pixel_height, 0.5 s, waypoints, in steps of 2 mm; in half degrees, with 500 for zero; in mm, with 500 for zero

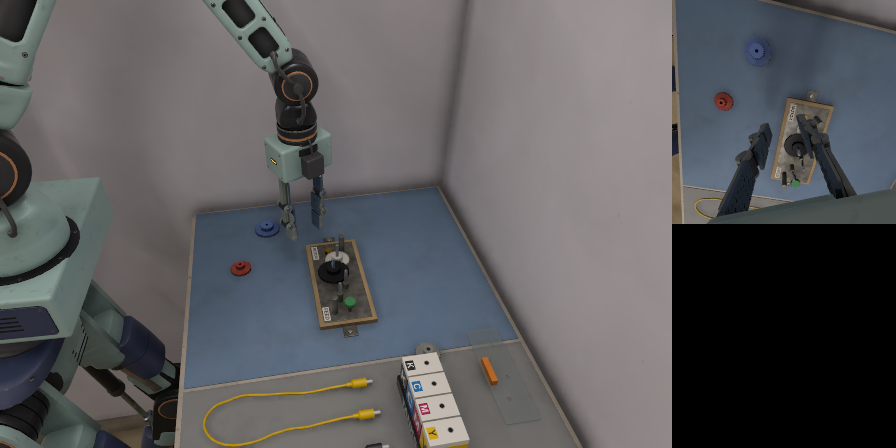R -67 596 716, 1 100 0, 81 -1 59, 44. Camera 1515, -1 64 77, 100 2 0

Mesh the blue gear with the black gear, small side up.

R270201457499433500500
